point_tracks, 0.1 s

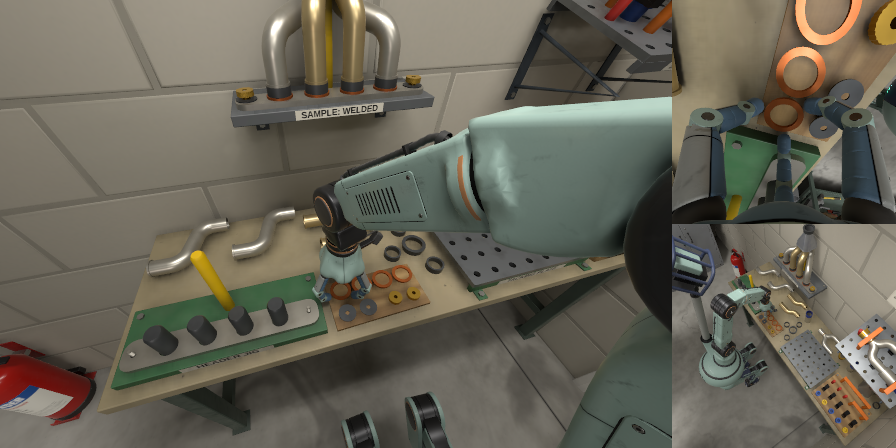R 10 145 555, -1 71 71, 9 71 -70, 53, tips 0 -34 146, 30 17 146, -30 17 146. Base. Head -14 45. Camera 1281, 0 -71 -70
0: (340.5, 254.4, 0.470)
1: (337.9, 273.3, 0.581)
2: (341.0, 301.7, 0.530)
3: (0.000, -0.034, 0.146)
4: (0.030, 0.017, 0.146)
5: (-0.030, 0.017, 0.146)
base: (0.000, 0.000, 0.000)
head: (-0.251, 0.779)

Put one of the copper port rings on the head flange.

0: (340.7, 254.4, 0.470)
1: (338.0, 273.5, 0.580)
2: (341.1, 301.4, 0.530)
3: (0.000, -0.033, 0.146)
4: (0.028, 0.016, 0.147)
5: (-0.028, 0.016, 0.146)
